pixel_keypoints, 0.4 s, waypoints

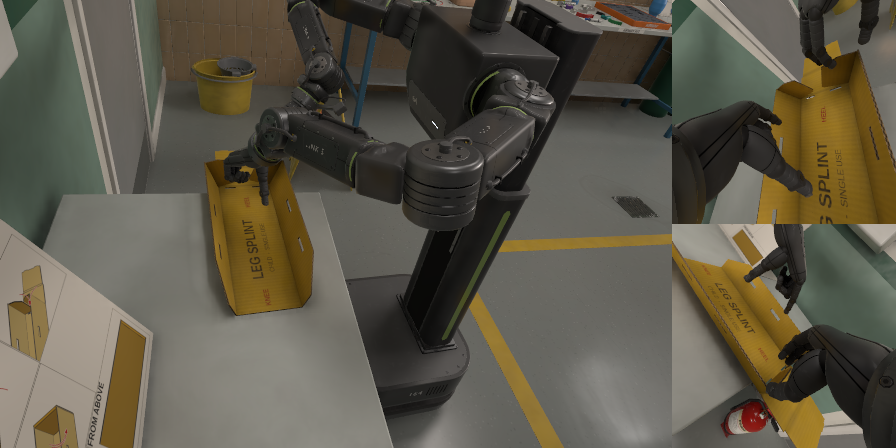R -126 -155 1019, -22 80 56, -75 24 -62, 35, tips 13 15 104, 17 63 105, 3 63 105, -11 63 102, -23 65 92. L -174 -69 899, -16 79 59, 75 48 -45, 61, tips 13 10 103, 13 -89 104, 5 -37 62, -8 -34 56, -18 -33 50. Base. Camera 1460, 15 -75 -65

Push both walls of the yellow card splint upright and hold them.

R464336497458411490441416474t500500500i500501500m500500500l500500500 L408360499426450513393435492t500500500i499500500m500500500r500500500l500500500
